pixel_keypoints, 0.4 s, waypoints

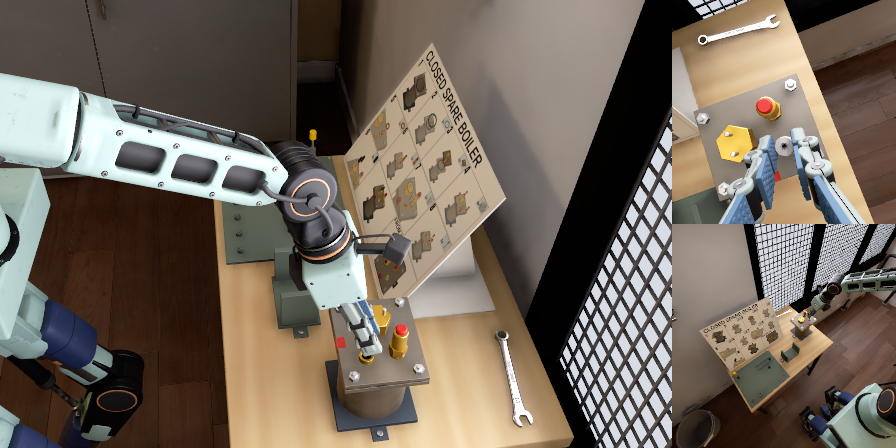R 42 143 946, 29 67 68, 6 70 -71, 18. Base. Camera 1735, 5 -71 -70

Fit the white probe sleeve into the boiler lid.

R502586506528658499529677513 B500500500
